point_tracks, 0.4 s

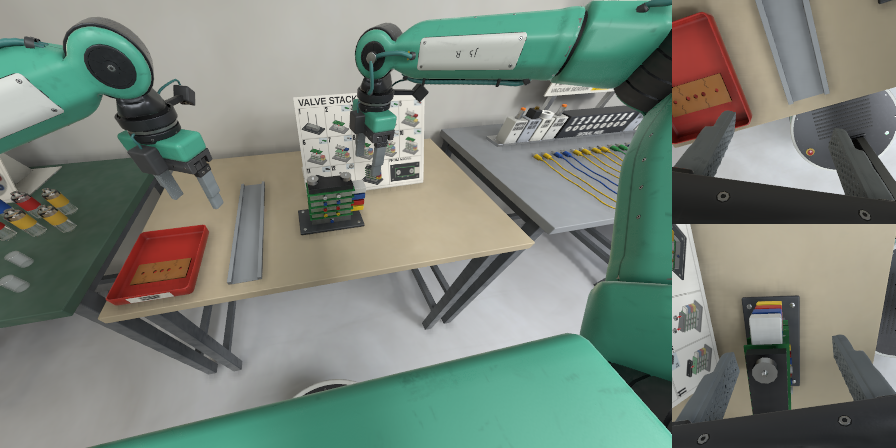R 75 -152 537, 0 68 73, 33 69 -64, 80. L -261 -51 418, 0 68 73, 96 21 -19, 80. Base. Camera 498, 0 -68 -73
0: (372.8, 105.9, 0.449)
1: (358.1, 149.2, 0.569)
2: (375.8, 170.7, 0.505)
10: (157.0, 132.0, 0.330)
11: (217.4, 200.4, 0.408)
12: (172.0, 190.3, 0.427)
base: (0.000, 0.000, 0.000)

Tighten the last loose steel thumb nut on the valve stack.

0: (428.8, 105.7, 0.425)
1: (401.2, 151.0, 0.545)
2: (425.6, 173.8, 0.481)
10: (157.9, 131.8, 0.330)
11: (218.1, 200.2, 0.408)
12: (172.6, 190.1, 0.427)
